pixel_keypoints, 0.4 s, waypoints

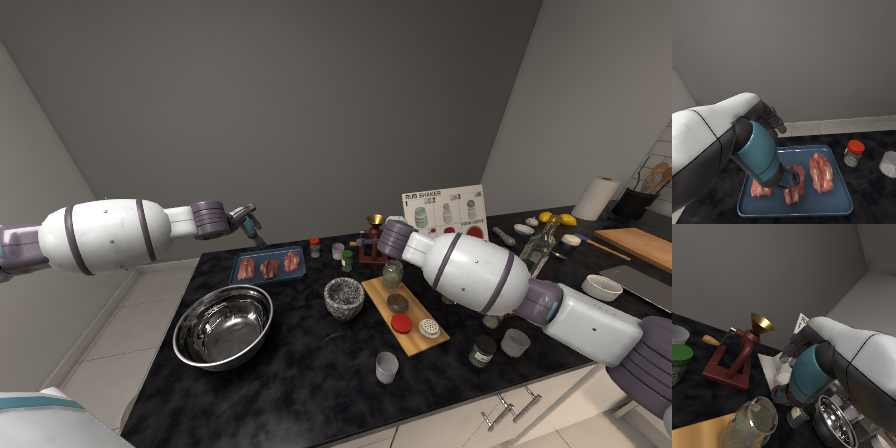R 207 69 798, 21 58 79, 25 -81 53, 45, tips 21 25 154, 29 89 155, 6 92 155. L -276 39 798, 34 57 74, 46 59 -66, 73, tips 22 -11 154, 30 -105 155, 6 -104 155. Base. Camera 1555, 0 -86 -51

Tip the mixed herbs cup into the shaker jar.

R529484519523524518529508512t500502500i500499500m500499500 L400484500425528496418501505t500500500i500500500m500500500 B500500500
